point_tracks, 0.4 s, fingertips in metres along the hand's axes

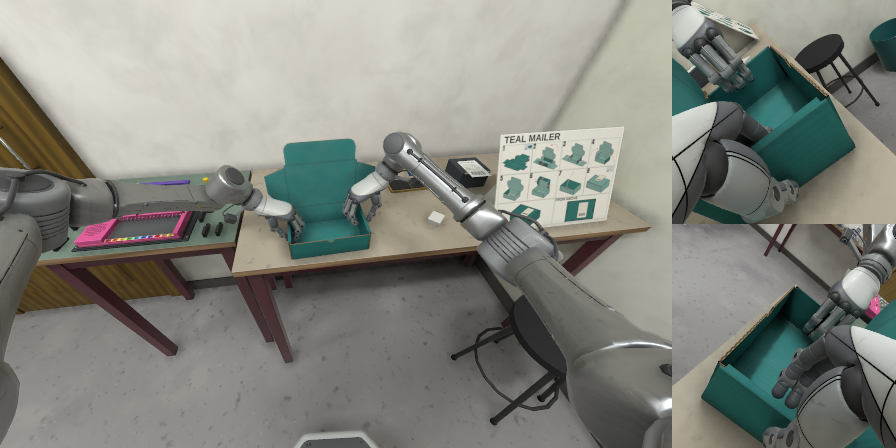R 81 -15 747, 0 73 68, -97 17 -18, 27, tips 15 30 134, 25 74 135, 7 73 134, -11 71 130. L -149 39 750, 9 72 69, -99 16 -4, 3, tips 19 -51 132, 24 -70 134, 7 -71 133, -11 -70 130. Base. Camera 1424, 0 -73 -69
0: (364.6, 185.3, 0.665)
1: (368.7, 216.8, 0.751)
2: (354.1, 219.3, 0.742)
3 thumb: (0.015, 0.030, 0.134)
4 index: (0.025, 0.074, 0.135)
5 middle: (0.007, 0.073, 0.134)
6 ring: (-0.011, 0.071, 0.130)
10: (277.1, 206.1, 0.667)
11: (283.0, 236.4, 0.749)
12: (290.6, 235.2, 0.750)
13 thumb: (0.019, -0.051, 0.132)
14 index: (0.024, -0.070, 0.134)
15 middle: (0.007, -0.071, 0.133)
16 ring: (-0.011, -0.070, 0.130)
base: (0.000, 0.000, 0.000)

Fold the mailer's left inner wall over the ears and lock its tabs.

0: (359.1, 173.5, 0.620)
1: (366.5, 209.5, 0.703)
2: (345.3, 210.4, 0.699)
3 thumb: (0.014, 0.022, 0.134)
4 index: (0.025, 0.081, 0.135)
5 middle: (0.007, 0.079, 0.135)
6 ring: (-0.011, 0.079, 0.131)
10: (277.1, 206.4, 0.667)
11: (283.5, 236.5, 0.750)
12: (290.1, 235.5, 0.751)
13 thumb: (0.015, -0.077, 0.118)
14 index: (0.023, -0.055, 0.129)
15 middle: (0.007, -0.064, 0.130)
16 ring: (-0.011, -0.065, 0.129)
